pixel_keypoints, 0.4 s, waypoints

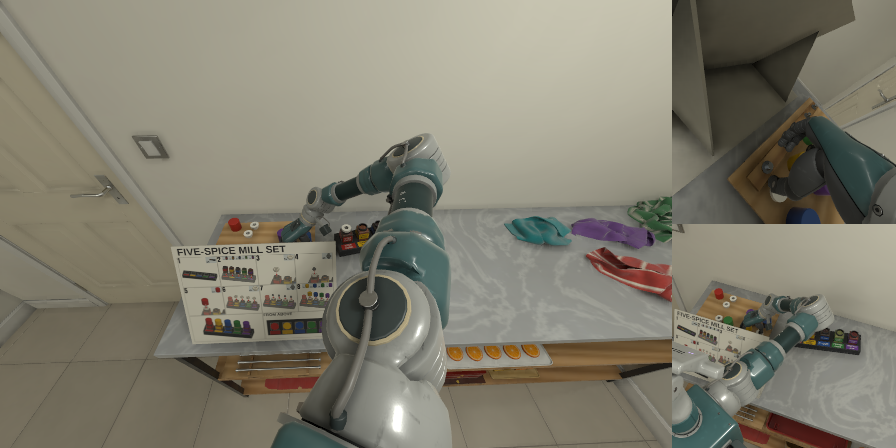R -138 101 787, 0 71 70, -94 23 -24, 45, tips 15 16 124, 24 77 125, 6 77 125, -10 40 66, -21 40 59. Base. Head -70 45. Camera 709, 0 -71 -71

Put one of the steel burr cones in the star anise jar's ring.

R457510523469542518454548521t500505500i500490500m500495500r500500500l500500500 B500500500 E500500
